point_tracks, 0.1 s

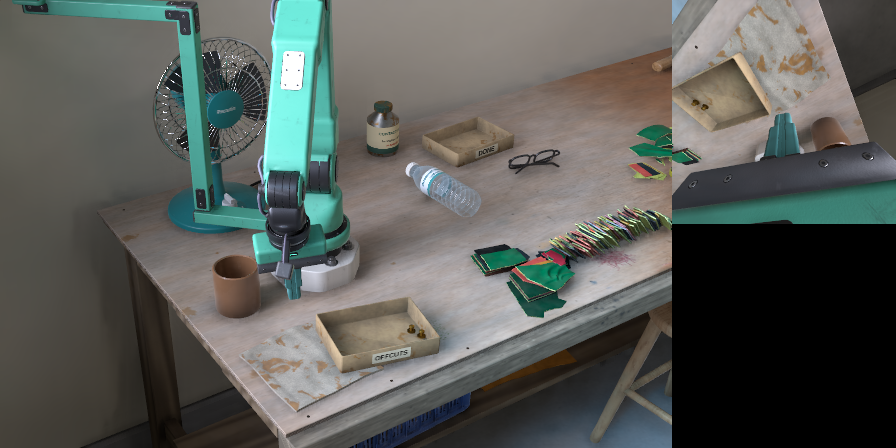R -70 109 1606, 3 73 68, -98 15 -12, 0. Camera 1805, -1 -86 -51
0: (288.1, 236.8, 1.524)
1: (298.8, 288.3, 1.608)
2: (286.8, 290.2, 1.605)

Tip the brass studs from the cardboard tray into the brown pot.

0: (300.9, 236.2, 1.527)
1: (321.5, 291.0, 1.605)
2: (285.5, 295.8, 1.597)
